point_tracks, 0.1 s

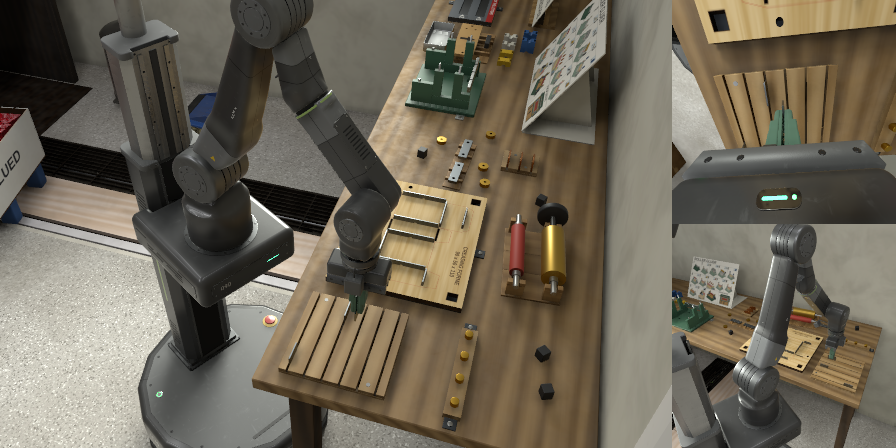R 42 156 1275, 0 74 67, 95 21 -22, 2. Base. Camera 1039, 0 -73 -68
0: (358.7, 260.5, 1.194)
1: (351.6, 303.1, 1.278)
2: (362.4, 305.7, 1.273)
base: (0.000, 0.000, 0.000)

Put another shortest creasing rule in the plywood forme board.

0: (364.7, 240.9, 1.232)
1: (358.0, 283.3, 1.315)
2: (367.8, 285.6, 1.311)
